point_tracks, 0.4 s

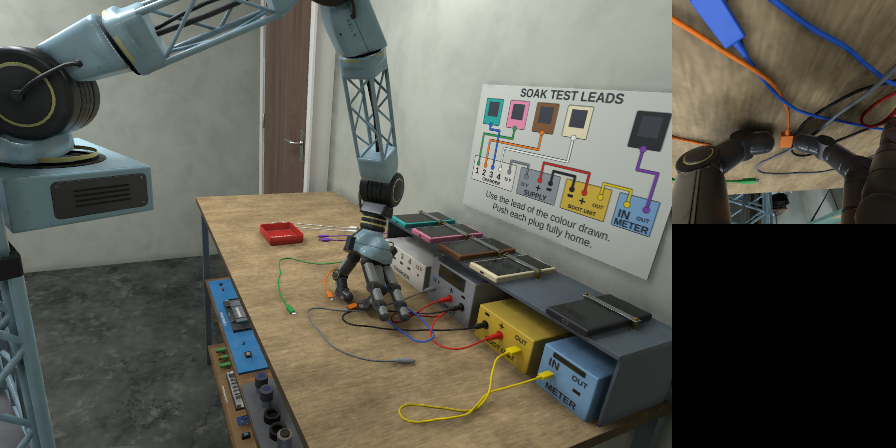R 42 185 972, -23 97 -2, 63 14 -76, 23, tips 0 -24 157, 30 125 157, 0 22 160, -30 122 160. Base. Camera 489, 7 -95 -32
0: (365.1, 252.5, 0.974)
1: (347.0, 300.5, 0.988)
2: (359.2, 305.8, 0.956)
3: (0.000, -0.024, 0.157)
4: (0.030, 0.125, 0.157)
5: (0.000, 0.022, 0.160)
6: (-0.030, 0.122, 0.160)
base: (0.000, 0.000, 0.000)

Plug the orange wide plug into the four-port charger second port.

0: (361.9, 251.5, 0.983)
1: (343.8, 299.0, 0.998)
2: (356.2, 304.3, 0.964)
3: (0.000, -0.025, 0.158)
6: (-0.030, 0.126, 0.156)
